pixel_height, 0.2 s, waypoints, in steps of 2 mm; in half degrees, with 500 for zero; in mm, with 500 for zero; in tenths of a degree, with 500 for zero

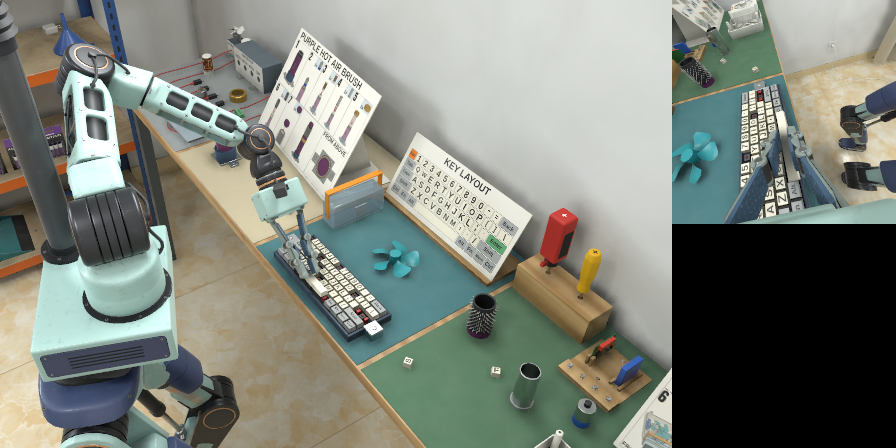R -57 987 1014, 38 73 -57, -83 0 -56, 14. Base. Camera 1838, 0 65 76, 100 0 0

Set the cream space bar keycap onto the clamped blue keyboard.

R308268422499500501494
